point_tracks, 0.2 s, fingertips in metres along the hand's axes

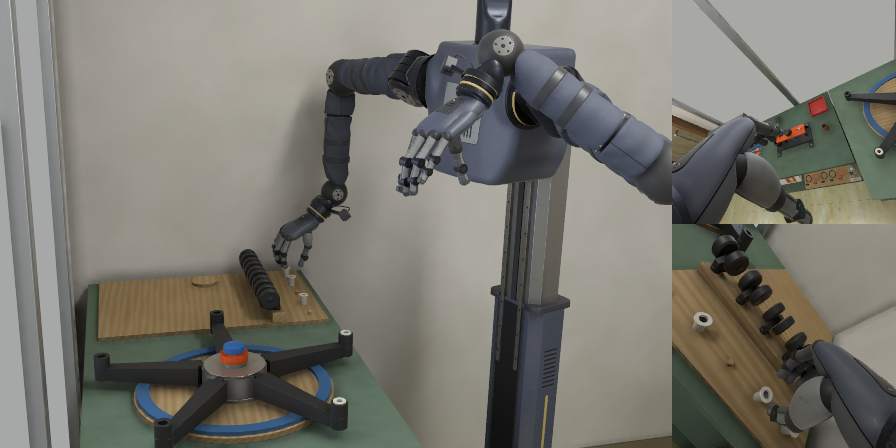R -117 105 2308, -15 93 34, -87 4 -50, 35, tips 15 22 125, 21 71 126, 4 72 126, -13 72 122, -28 74 110. L 153 -66 1321, -2 96 27, 86 -12 50, 96, tips 15 12 123, 21 -106 124, 4 -106 125, -13 -107 122, -28 -104 102. Base. Camera 796, 2 -96 -27
0: (297.8, 220.6, 2.267)
1: (300.7, 260.9, 2.321)
2: (282.9, 262.3, 2.294)
3 thumb: (0.015, 0.022, 0.125)
4 index: (0.021, 0.071, 0.126)
5 middle: (0.004, 0.072, 0.126)
6 ring: (-0.013, 0.072, 0.122)
7 little: (-0.028, 0.074, 0.110)
10: (437.1, 103.6, 1.289)
11: (462.5, 177.2, 1.350)
12: (402.9, 184.6, 1.292)
13 thumb: (0.015, 0.012, 0.123)
14 index: (0.021, -0.106, 0.124)
15 middle: (0.004, -0.106, 0.125)
16 ring: (-0.013, -0.107, 0.122)
17 little: (-0.028, -0.104, 0.102)
base: (0.000, 0.000, 0.000)

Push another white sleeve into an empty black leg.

0: (297.8, 225.9, 2.269)
1: (300.3, 266.1, 2.324)
2: (282.5, 267.3, 2.297)
